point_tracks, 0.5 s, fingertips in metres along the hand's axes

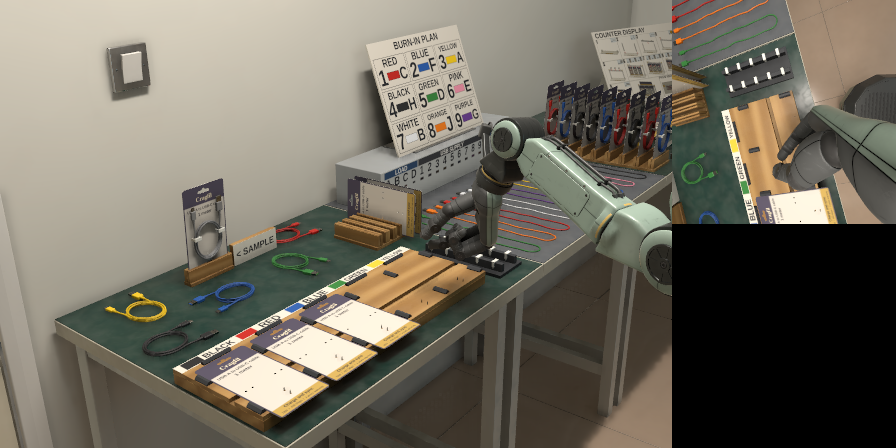R 182 27 1450, -83 41 38, 55 69 46, 0, tips 19 43 148, 21 69 150, 8 53 89, -13 49 80. Base. Camera 679, -4 -93 -37
0: (490.3, 210.4, 1.405)
1: (429.7, 233.6, 1.446)
2: (435.0, 241.0, 1.455)
3 thumb: (0.019, 0.043, 0.148)
4 index: (0.021, 0.069, 0.150)
5 middle: (0.008, 0.053, 0.089)
6 ring: (-0.013, 0.049, 0.080)
base: (0.000, 0.000, 0.000)

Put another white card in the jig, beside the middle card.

0: (480.9, 183.5, 1.477)
1: (429.7, 210.1, 1.540)
2: (436.3, 214.1, 1.551)
6 ring: (-0.013, 0.049, 0.079)
